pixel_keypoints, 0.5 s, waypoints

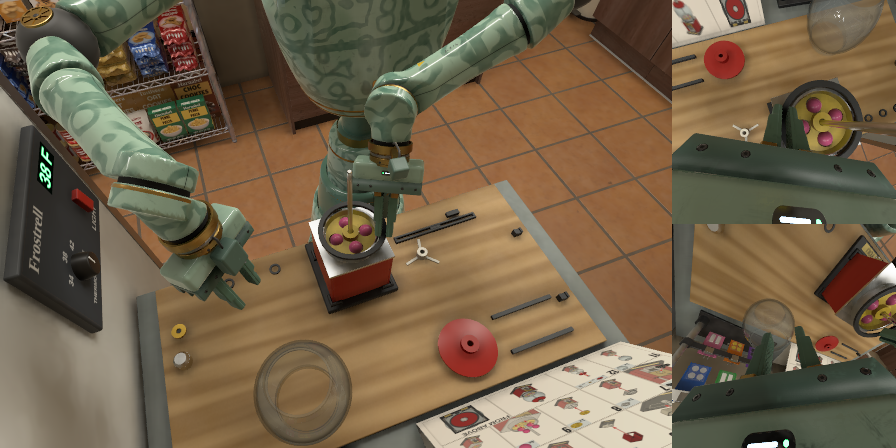R -131 92 579, 28 62 73, 44 -76 48, 31. L 83 8 710, -2 91 41, -98 -10 17, 8. Base. Camera 792, -4 -55 -84

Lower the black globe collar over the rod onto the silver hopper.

R362521498396619498417574498 L553405503541505501553507504 B500500500
